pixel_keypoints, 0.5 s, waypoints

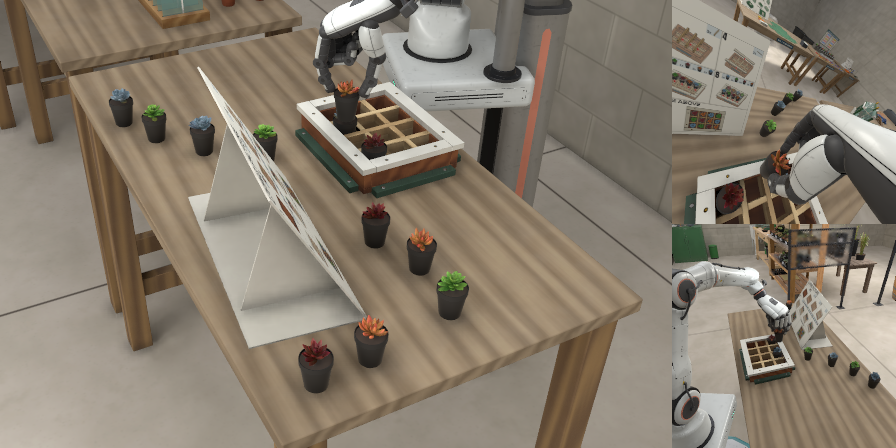R 20 -262 1592, -3 80 59, -97 -17 18, 27, tips 22 33 176, 21 99 178, 9 63 94, -14 59 84, -30 58 76. Base. Camera 914, 1 -80 -60

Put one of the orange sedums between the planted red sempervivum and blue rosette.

R525232514531319514515316513t500504499i500496499m500500501r500499500l501500501 B500500500
